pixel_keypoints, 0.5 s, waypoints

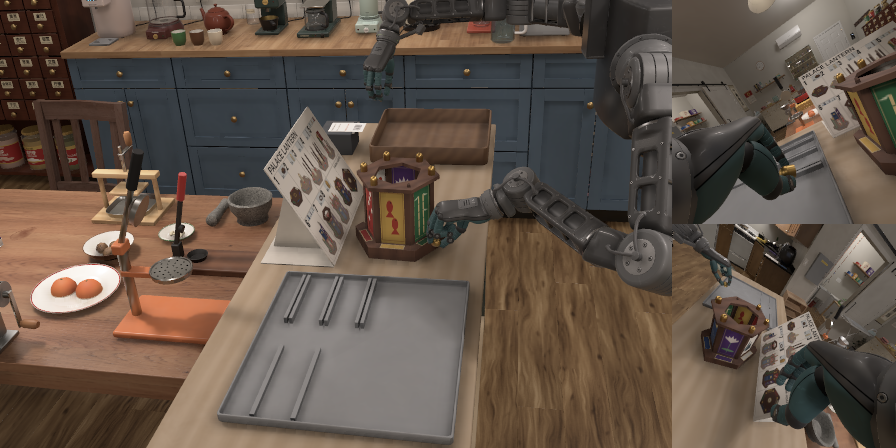R 128 -361 2074, 7 87 48, -59 43 -69, 28, tips 15 26 124, 24 68 125, 6 69 125, -10 41 66. L 222 36 1640, -35 76 55, 94 32 15, 5, tips 16 -32 124, 16 -61 125, 7 -45 65, -10 -42 58. Base. Camera 988, -7 -87 -48

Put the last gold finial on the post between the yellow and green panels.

R543241500549302499541307502t500500500i500500500m500499499r500500500 L612380566589453530582446535t501494499i500505499m500501500r500501500 B500500500
